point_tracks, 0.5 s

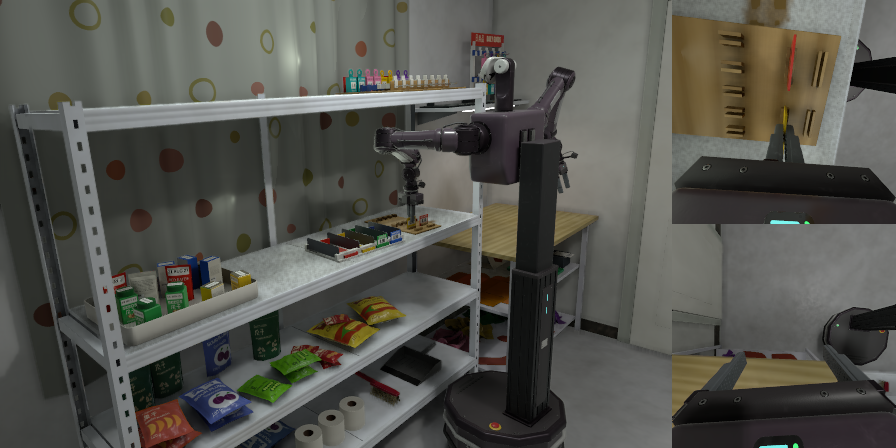R 1114 -175 2442, 30 95 9, -61 26 -74, 110. L 345 -25 2290, 5 97 25, 65 16 -74, 3. Base. Camera 633, -5 -97 -26
0: (556.7, 163.6, 2.431)
1: (566.7, 184.4, 2.490)
2: (559.4, 190.0, 2.393)
10: (410.0, 191.9, 2.260)
11: (412.1, 218.0, 2.282)
12: (408.4, 217.3, 2.299)
base: (0.000, 0.000, 0.000)

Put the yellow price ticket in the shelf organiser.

0: (556.8, 163.6, 2.431)
1: (566.8, 184.4, 2.490)
2: (559.5, 190.0, 2.393)
10: (407.5, 179.2, 2.223)
11: (410.5, 204.8, 2.261)
12: (407.2, 203.9, 2.276)
